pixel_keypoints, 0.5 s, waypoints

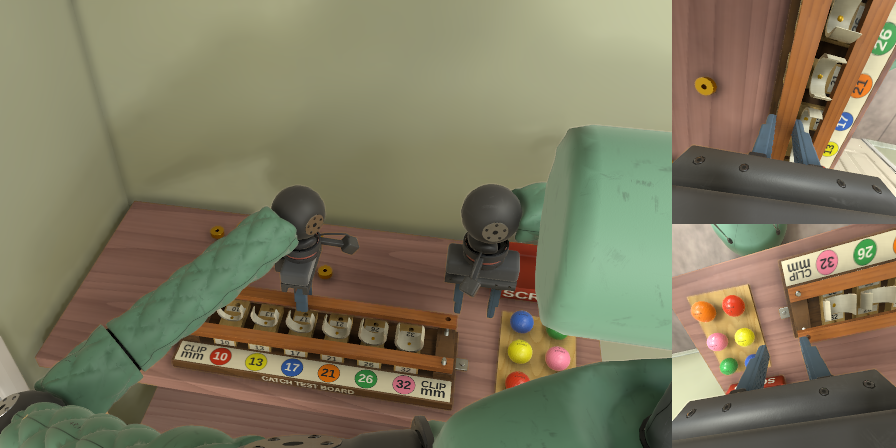R 234 140 1159, 1 74 67, -98 -12 15, 44. L -58 136 1254, 2 74 67, -19 66 -73, 23. Base. Camera 1022, -1 -74 -67

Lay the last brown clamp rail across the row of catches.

R646546500655626500618618500 L466551511467631513471610508 B500500500
